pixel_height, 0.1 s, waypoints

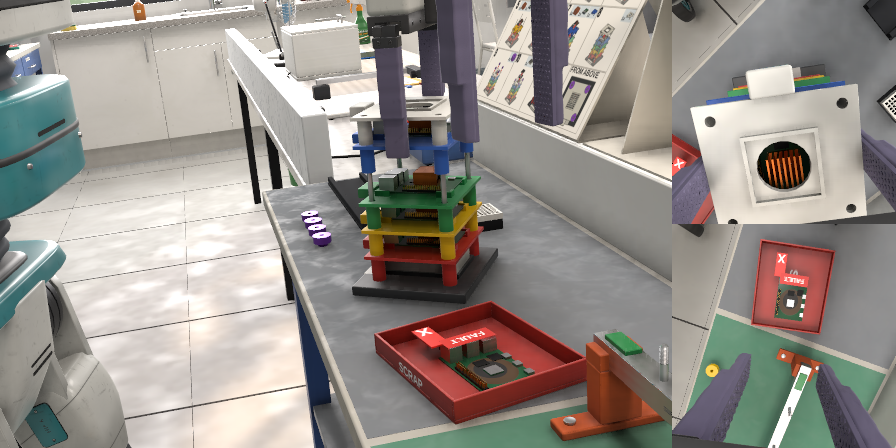R 118 130 631, 0 100 0, 92 0 38, 64. L 72 201 937, 0 100 0, 41 0 91, 120. Base. Camera 379, -3 30 95, 99 11 0

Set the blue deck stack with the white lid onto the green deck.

R506116248500500500500 L418153153500499500490 B500500500
